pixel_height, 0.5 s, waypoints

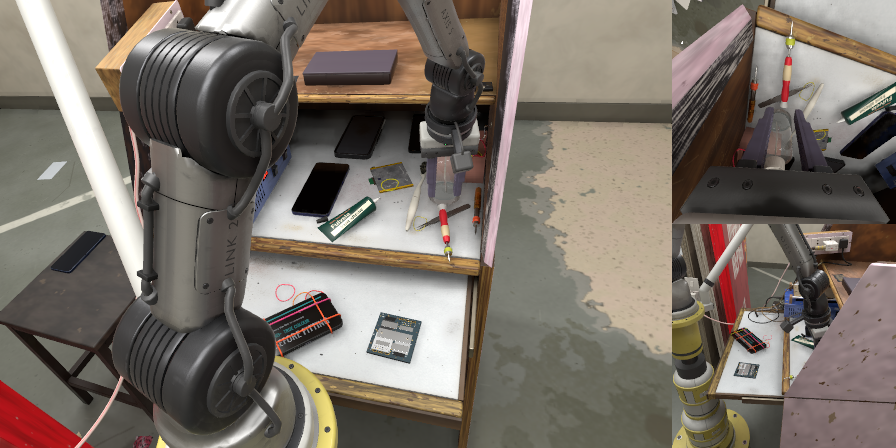R 122 488 613, 2 97 22, -100 0 8, 30. Camera 598, -8 66 75, 99 12 0

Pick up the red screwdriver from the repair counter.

R443191097
